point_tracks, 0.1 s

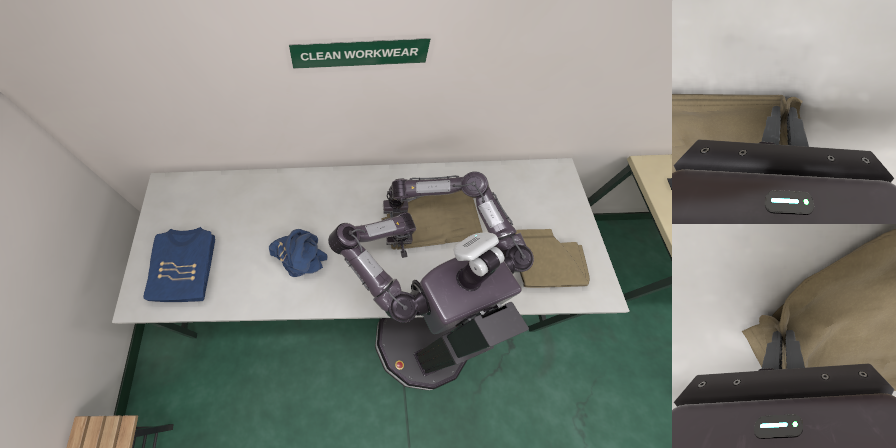R 279 -31 1704, 5 52 85, 100 -5 -3, 5. L 283 94 1644, 4 32 94, -100 4 3, 8. Base. Camera 1554, -4 -44 -90
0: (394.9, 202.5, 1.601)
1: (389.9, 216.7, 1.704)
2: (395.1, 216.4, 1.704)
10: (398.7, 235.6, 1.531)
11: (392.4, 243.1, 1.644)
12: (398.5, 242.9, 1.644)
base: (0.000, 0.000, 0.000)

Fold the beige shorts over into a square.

0: (393.9, 202.2, 1.600)
1: (386.5, 216.6, 1.703)
2: (396.9, 216.1, 1.701)
10: (398.7, 235.6, 1.531)
11: (392.8, 243.2, 1.644)
12: (398.0, 243.0, 1.644)
